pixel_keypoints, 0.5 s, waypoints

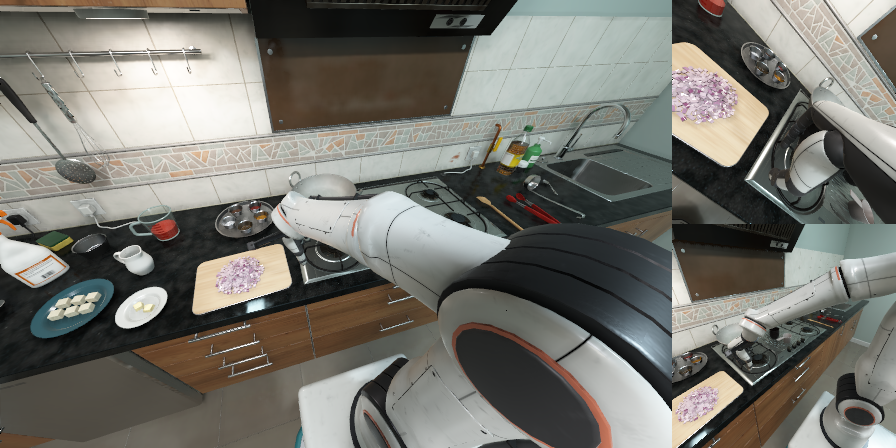R -119 96 740, 12 73 67, -36 -60 72, 25, tips 21 34 177, 21 99 178, 9 62 105, -14 57 94, -30 55 85. Base. Head -16 42. Camera 679, 0 -74 -67

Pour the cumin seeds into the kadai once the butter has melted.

R444484511451536500452513526t500482500i500518500m500500500r500500500l500500500 B500500500
